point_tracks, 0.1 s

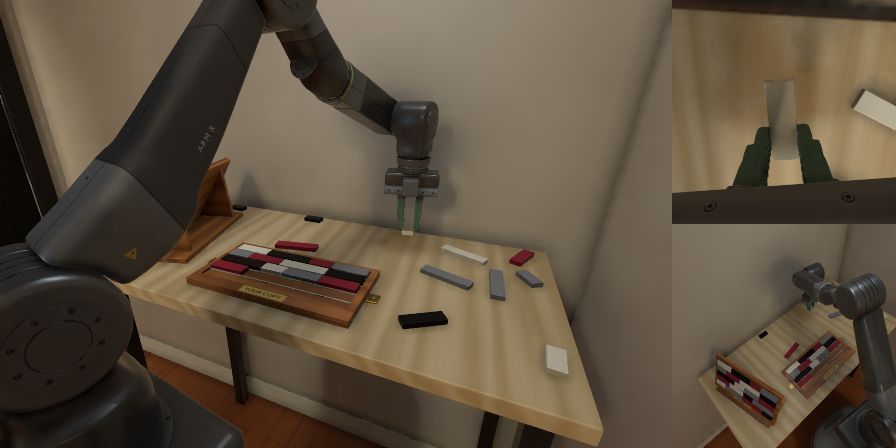R 164 -1 760, 1 92 40, 96 9 -25, 23. Base. Camera 342, 0 -93 -37
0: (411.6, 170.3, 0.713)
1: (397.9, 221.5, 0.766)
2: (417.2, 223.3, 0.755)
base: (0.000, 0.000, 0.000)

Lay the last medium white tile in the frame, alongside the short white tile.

0: (390.2, 170.8, 0.688)
1: (380.3, 222.6, 0.746)
2: (394.8, 225.6, 0.730)
